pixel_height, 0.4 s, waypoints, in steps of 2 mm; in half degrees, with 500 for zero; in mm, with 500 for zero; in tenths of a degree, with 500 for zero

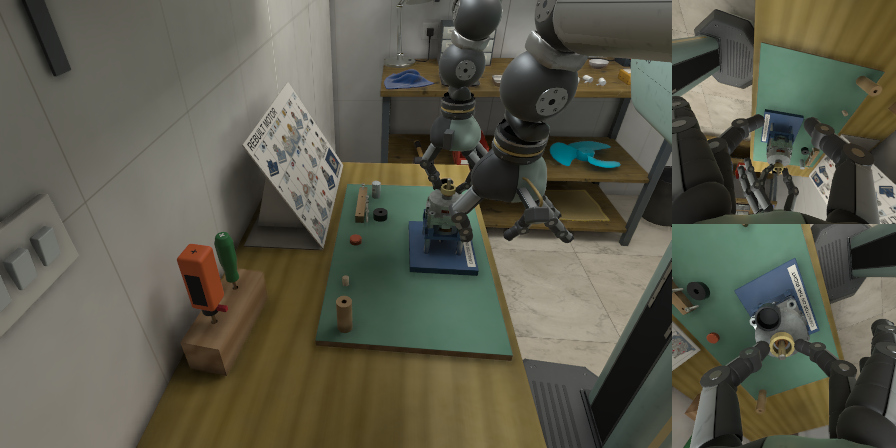R 215 435 741, 3 100 -2, 89 -3 -46, 27, tips 0 -26 145, 23 96 134, 0 20 147, -23 95 135. L 214 379 502, 0 98 18, -100 0 0, 46, tips 0 33 145, 23 -102 130, 0 -31 146, -23 -102 130. Base. Camera 1459, -2 58 82, 100 4 0

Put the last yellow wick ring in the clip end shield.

R448188506500500500485t500502500i500500500m500497499r500500500 L488231540500500500501t500501500i500498499m500500500r500498499 B500500500
